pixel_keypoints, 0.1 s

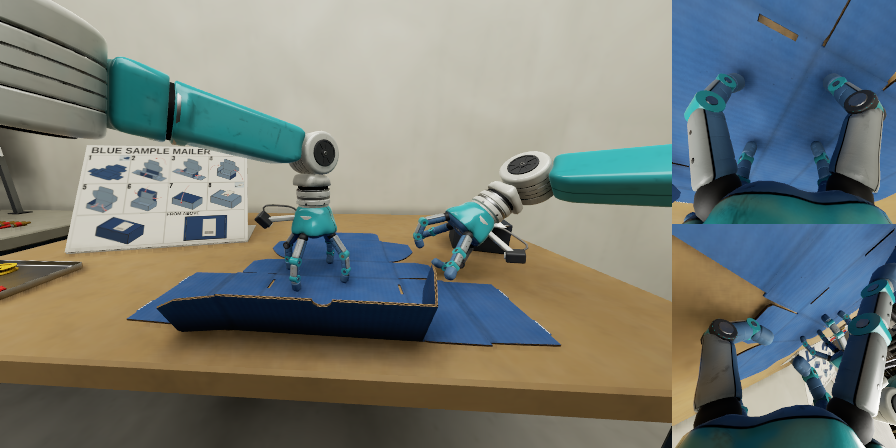R 172 60 431, -73 64 22, -68 -73 -12, 33, tips 0 -23 111, 95 0 109, 0 23 111, -96 0 109. L -40 89 432, 0 97 25, -90 -11 42, 106, tips 0 59 123, 60 0 123, 0 -60 123, -59 0 123. Base. Head 0 14. Camera 207, 0 -97 -25

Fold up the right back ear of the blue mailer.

R639479501602563503580535506t500500500i501500499m500501500r500500500 L478483502451563505510584500t500501500i498500500m500499500r500500500 B500500500
